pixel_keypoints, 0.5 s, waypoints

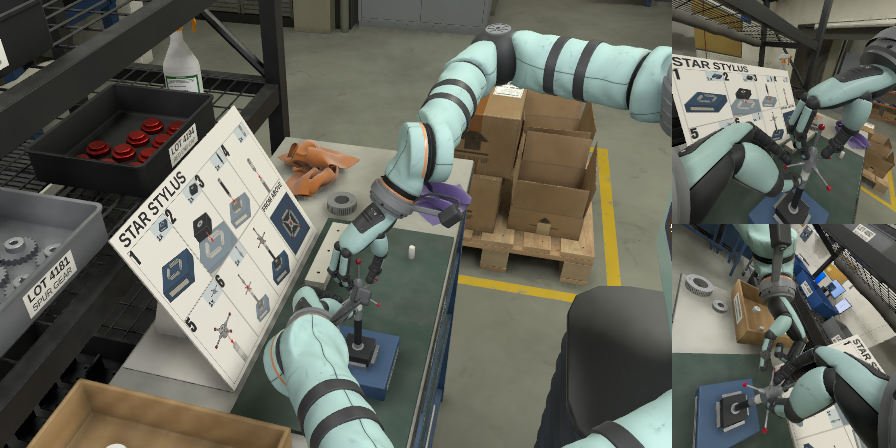R 34 79 905, 2 80 60, -92 25 -29, 16, tips 12 25 104, 20 54 105, 5 54 105. L 10 111 892, 60 11 79, 70 41 -58, 7, tips 12 -25 105, 13 -53 106, 5 -37 62. Base. Camera 1649, -2 -81 -59

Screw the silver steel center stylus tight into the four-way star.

R522477501522570508522593492t500500500i500500500m500500500 L449617500514628498498611501t500500500i500500500m500500500 B500500500
